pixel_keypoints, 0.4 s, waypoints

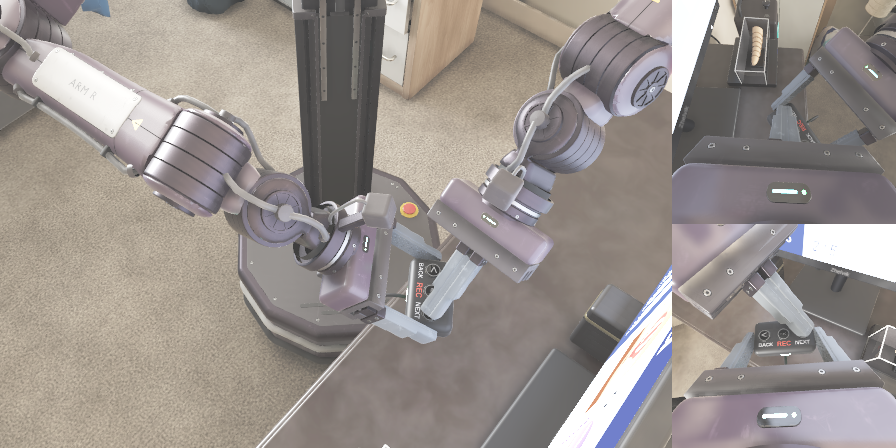R 96 74 709, 77 43 47, -14 83 -54, 84. L 103 83 680, -52 81 27, -72 -58 38, 0. Camera 1672, 0 -55 -84

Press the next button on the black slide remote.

R503530498591543495585660502 L668470493591603495609626493
